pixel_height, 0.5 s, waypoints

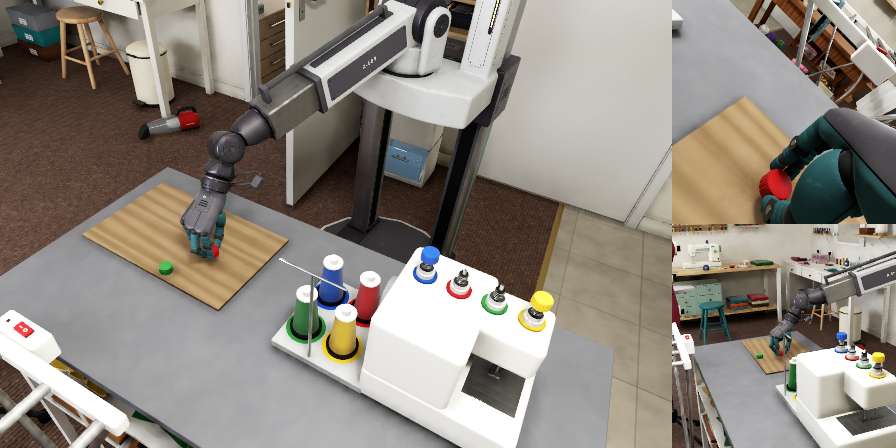R -233 749 763, 0 100 -1, -39 -1 -92, 22, tips 15 27 122, 24 64 123, 6 65 123, -8 28 66, -17 30 58. Base. Camera 798, 4 65 76, 100 -6 0

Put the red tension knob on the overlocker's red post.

R224240096500481500486t501512497i499494499m500495498r500501497l500501499 B500500500
